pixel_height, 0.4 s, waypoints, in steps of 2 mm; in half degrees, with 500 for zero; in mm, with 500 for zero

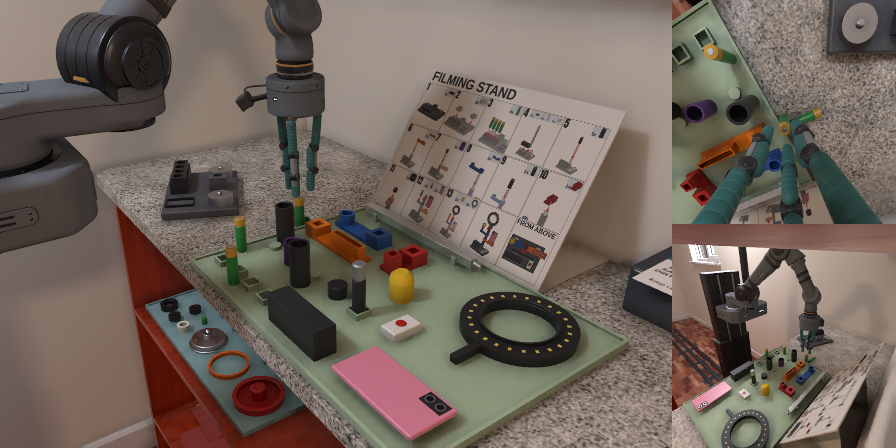R -72 415 1049, 0 100 0, -77 0 64, 30. Camera 1386, 0 43 90, 100 1 0

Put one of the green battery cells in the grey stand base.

R298200468500502500500
